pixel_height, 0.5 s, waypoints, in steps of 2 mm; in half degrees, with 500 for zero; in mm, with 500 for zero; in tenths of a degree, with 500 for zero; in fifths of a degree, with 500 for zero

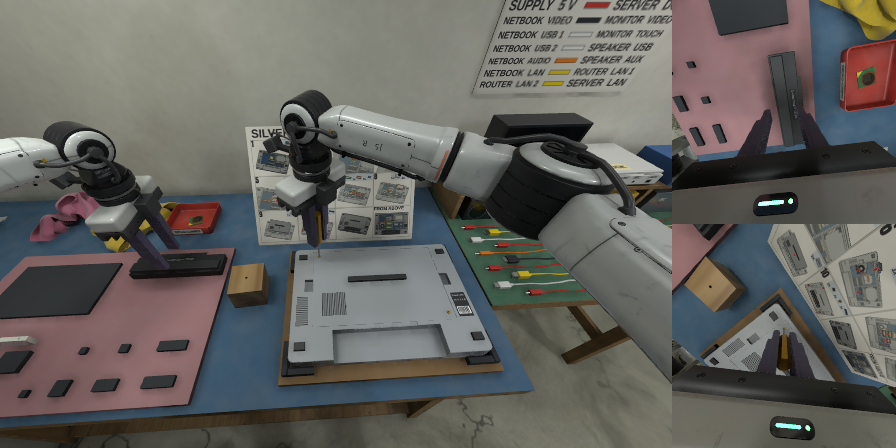R -41 400 360, 0 100 0, 67 0 75, 17. L -377 433 338, 0 100 0, -6 0 100, 46. Base. Head 0 45. Camera 1335, 0 71 71, 100 0 0

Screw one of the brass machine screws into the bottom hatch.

R317237465500624500483 L166253451500500500500 B500500500
